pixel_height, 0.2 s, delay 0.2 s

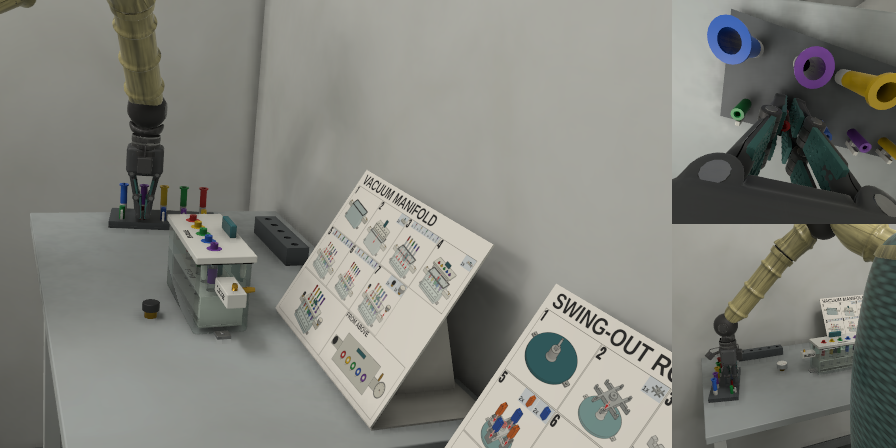R -388 535 1804, 0 100 0, 98 0 19, 7. Camera 576, 3 28 96, 99 -10 0

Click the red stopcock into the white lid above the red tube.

R142206046500500500493
